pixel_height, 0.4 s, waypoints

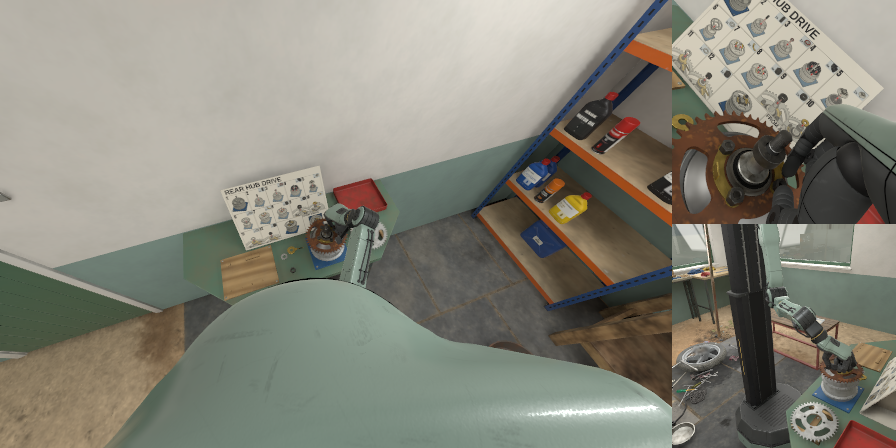R -6 847 515, -5 100 6, -60 -8 79, 4, tips 22 40 128, 24 73 131, 8 53 79, -13 49 70. Base. Head -14 58. Camera 993, 0 84 54, 100 0 0

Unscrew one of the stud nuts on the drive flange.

R334228142501554499501t500499500i500500500m500500509r500499508 B500500500
